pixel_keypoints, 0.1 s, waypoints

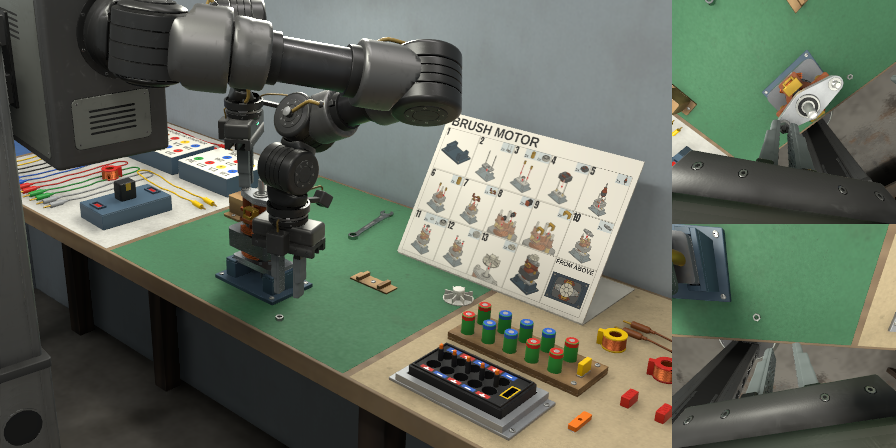R -78 104 1533, -1 92 40, 89 19 -41, 25. L -165 -83 1701, -1 92 40, -15 39 -91, 12. Base. Camera 1678, 1 -92 -40

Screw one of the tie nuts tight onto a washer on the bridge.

R452492500441587500464596500 L408338500406436503415430497 B500500500
